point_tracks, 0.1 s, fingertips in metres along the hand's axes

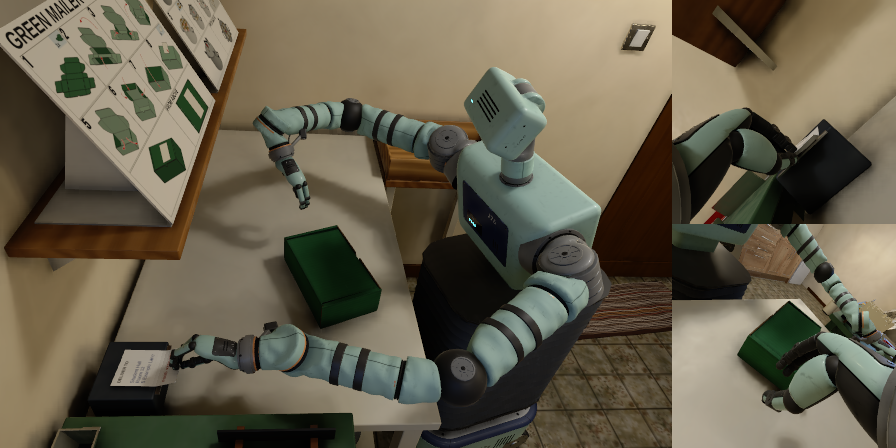R -90 -63 1163, 9 72 69, 43 60 -68, 31, tips 13 18 104, 17 61 106, 4 61 105. L -277 252 816, -76 53 38, 64 56 52, 0, tips 13 -36 104, 18 -46 105, 3 -48 105. Base. Camera 824, 8 -77 -64
0: (293.1, 160.5, 1.080)
1: (296.4, 193.1, 1.180)
2: (303.8, 204.1, 1.145)
3 thumb: (0.013, 0.018, 0.104)
4 index: (0.017, 0.061, 0.106)
5 middle: (0.004, 0.061, 0.105)
10: (226.5, 333.4, 0.770)
11: (186.5, 364.4, 0.821)
12: (177.4, 360.0, 0.810)
13 thumb: (0.013, -0.036, 0.104)
14 index: (0.018, -0.046, 0.105)
15 middle: (0.003, -0.048, 0.105)
base: (0.000, 0.000, 0.000)

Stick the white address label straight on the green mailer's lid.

0: (293.4, 160.4, 1.080)
1: (296.7, 193.0, 1.179)
2: (304.0, 204.0, 1.145)
3 thumb: (0.012, 0.018, 0.105)
4 index: (0.017, 0.061, 0.105)
10: (230.9, 327.7, 0.762)
11: (190.2, 359.2, 0.812)
12: (181.1, 354.7, 0.802)
13 thumb: (0.013, -0.044, 0.101)
14 index: (0.017, -0.038, 0.103)
15 middle: (0.003, -0.046, 0.104)
